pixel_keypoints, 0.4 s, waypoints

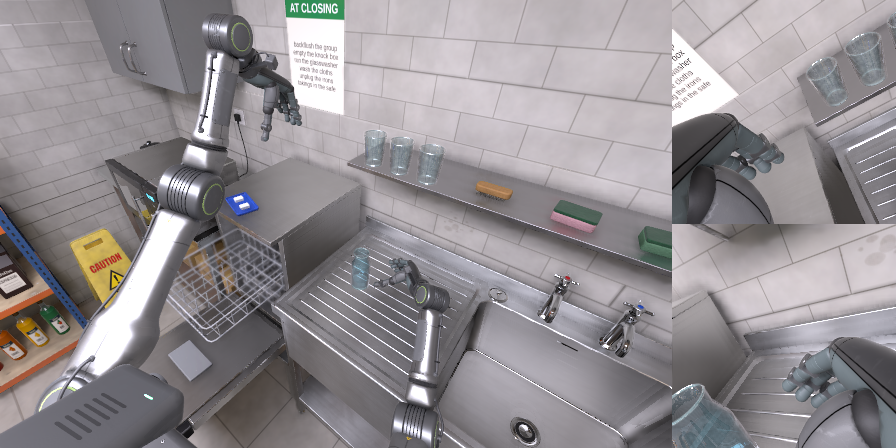R 177 177 1111, -69 17 70, 56 -49 67, 106, tips 18 -6 148, 25 118 149, 5 117 149, -15 118 145, -32 114 127. L -144 -256 825, 1 81 59, -49 52 -70, 114, tips 18 13 147, 25 -124 148, 5 -124 149, -15 -125 145, -33 -123 122. Camera 913, -1 -81 -59

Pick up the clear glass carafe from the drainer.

R572567509536586512551557505t500504500i500495500m500496500r500496500l500495503 L440282500429367500460344500
